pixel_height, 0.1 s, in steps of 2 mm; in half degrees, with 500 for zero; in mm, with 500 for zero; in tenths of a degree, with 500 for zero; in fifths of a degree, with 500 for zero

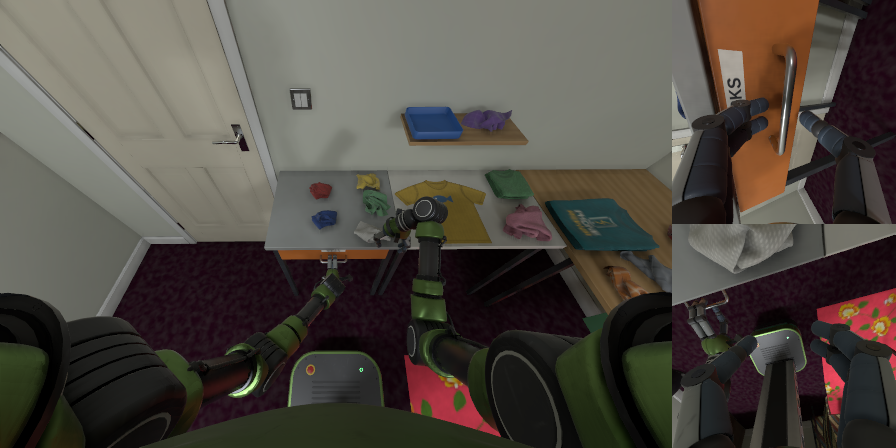R 200 731 411, 0 100 0, 99 0 -17, 60, tips 0 -39 146, 12 38 146, -12 37 147. L -16 957 451, -1 42 91, 1 91 -42, 34, tips 0 26 145, 12 -25 147, -12 -25 147. Base. Head 0 55. Camera 1668, 0 82 57, 100 0 0

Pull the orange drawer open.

R389245469500500500501t500500500i500500500m500500500 L332260354500500500501t500500500i500500500m500500500 B500500500
